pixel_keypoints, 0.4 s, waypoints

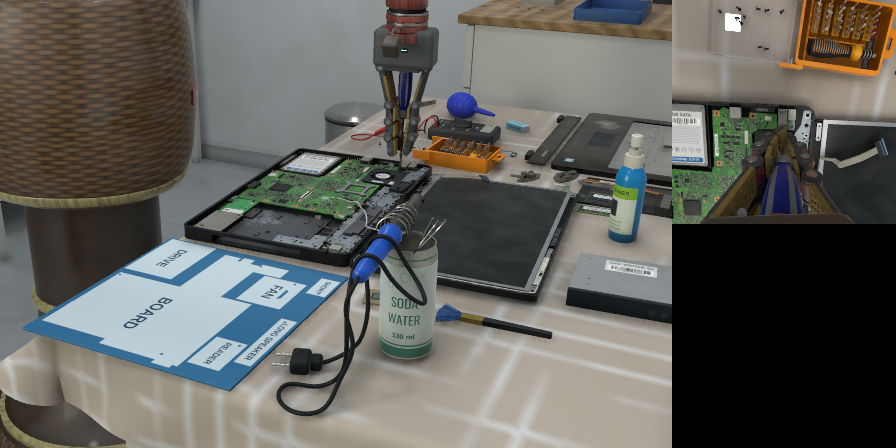R 105 -130 1322, -1 92 39, 95 12 -27, 11. Base. Camera 457, 1 -92 -39

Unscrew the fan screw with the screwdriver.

R568266501558377496571376505 B500500500
